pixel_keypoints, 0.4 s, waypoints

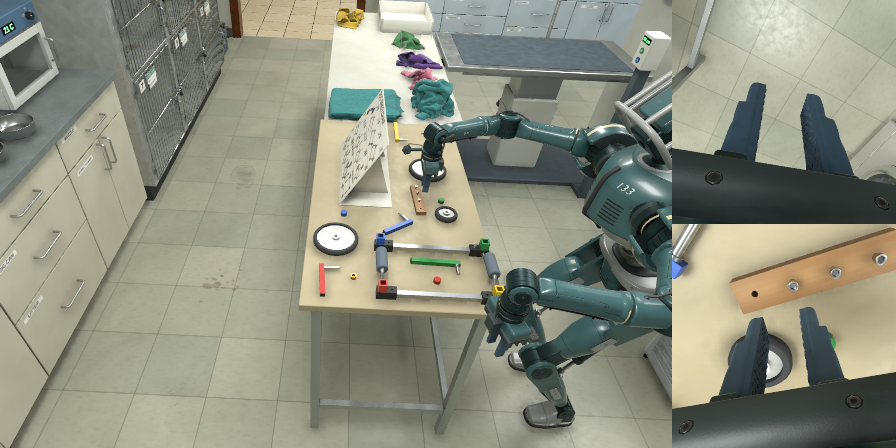R 314 -134 1642, -4 75 66, 5 -66 75, 25. L 379 288 1106, -4 76 65, 24 64 -73, 28. Base. Camera 1882, 4 -75 -66

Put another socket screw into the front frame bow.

R591397504586445506585433505 L672631500664694497652665502 B500500500
